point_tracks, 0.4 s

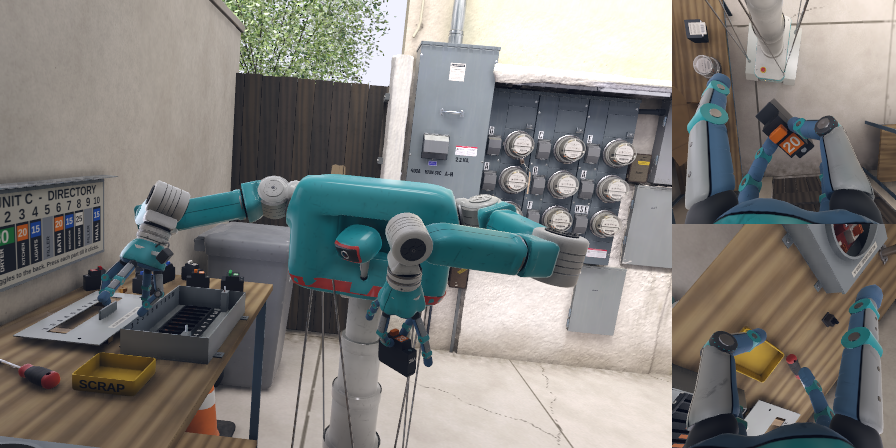R -400 153 828, -29 93 -24, -96 -29 5, 55, tips 0 -34 123, 90 0 114, 0 34 123, -92 0 112. L 115 213 821, -2 88 47, 78 -28 56, 18, tips 0 15 122, 76 0 122, 0 -16 122, -76 0 122. Base. Camera 521, 9 -98 -17
0: (148.6, 244.4, 0.856)
1: (142.3, 309.6, 0.826)
2: (105.5, 298.0, 0.829)
3: (0.000, -0.034, 0.123)
4: (0.090, 0.000, 0.114)
5: (0.000, 0.034, 0.123)
6: (-0.092, 0.000, 0.112)
10: (402.1, 284.0, 0.764)
11: (403.0, 331.9, 0.831)
12: (388.9, 340.3, 0.810)
13: (0.000, 0.015, 0.122)
14: (0.076, 0.000, 0.122)
15: (0.000, -0.016, 0.122)
16: (-0.076, 0.000, 0.122)
base: (0.000, 0.000, 0.000)

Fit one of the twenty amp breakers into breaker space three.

0: (148.3, 244.8, 0.856)
1: (141.9, 310.1, 0.825)
2: (105.2, 298.4, 0.829)
4: (0.094, 0.000, 0.110)
6: (-0.095, 0.000, 0.109)
10: (401.8, 284.2, 0.764)
11: (400.0, 333.7, 0.827)
12: (391.5, 338.9, 0.814)
13: (0.000, -0.012, 0.103)
15: (0.000, 0.025, 0.081)
base: (-0.115, 0.021, -0.221)
